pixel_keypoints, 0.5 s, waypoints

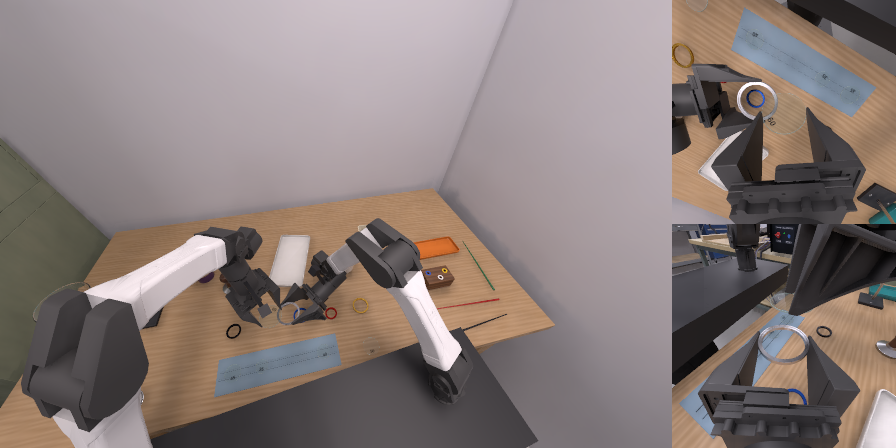R -134 252 637, -72 64 -28, -66 -49 57, 64. L -176 240 592, 19 77 61, -69 54 -47, 59. Camera 1510, 0 -71 -70

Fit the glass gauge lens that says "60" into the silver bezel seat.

R470590493448653490434626478 L415589531423645529444615525
